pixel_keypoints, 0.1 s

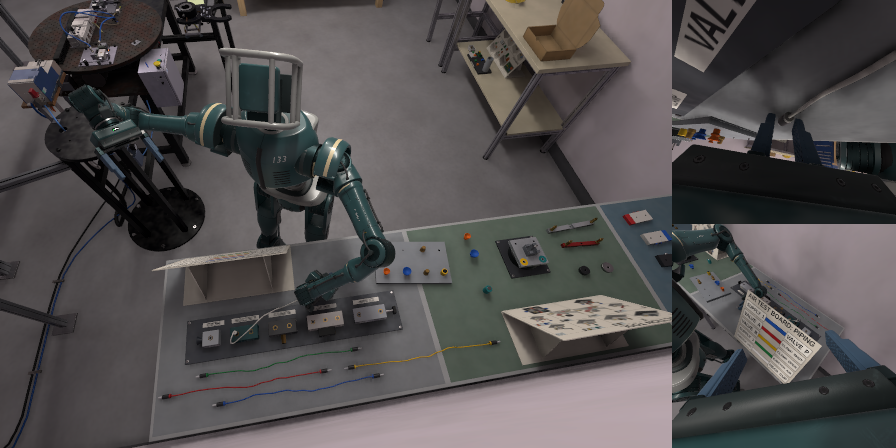R -550 -164 918, 55 80 23, -50 54 -68, 110. L -10 213 1276, 45 -11 89, -75 -59 30, 25. Base. Camera 2099, 3 -48 -88

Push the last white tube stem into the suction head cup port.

R275357500 L481593505492575504501586504 B500500500
